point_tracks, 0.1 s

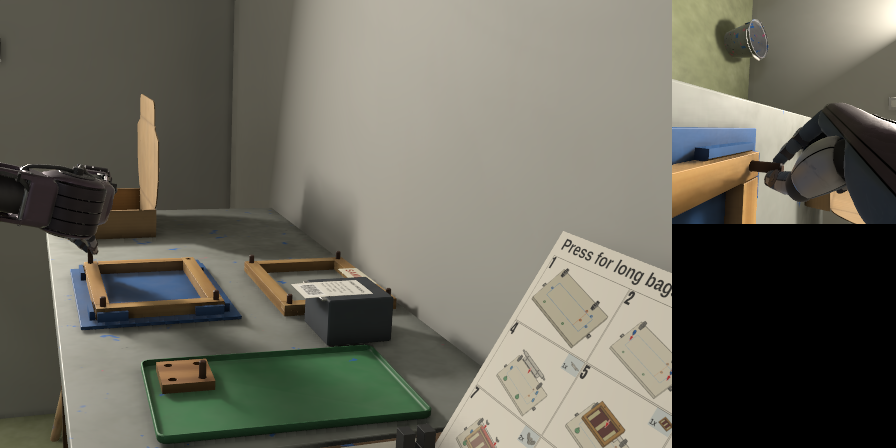R -470 47 1604, 24 69 68, -87 -16 47, 0, tips 13 30 105, 14 49 106, 5 37 56, -8 35 50, -18 34 45. Base. Camera 474, 5 -97 -22
0: (59.7, 203.1, 1.522)
1: (92.9, 248.3, 1.599)
2: (85.2, 246.5, 1.608)
3: (0.013, 0.030, 0.105)
4: (0.014, 0.049, 0.106)
5: (0.005, 0.037, 0.056)
6: (-0.008, 0.035, 0.050)
7: (-0.018, 0.034, 0.045)
base: (0.000, 0.000, 0.000)

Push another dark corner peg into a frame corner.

0: (59.7, 205.4, 1.523)
1: (92.8, 250.5, 1.600)
2: (85.2, 248.6, 1.610)
3: (0.014, 0.035, 0.103)
4: (0.014, 0.044, 0.104)
7: (-0.017, 0.034, 0.045)
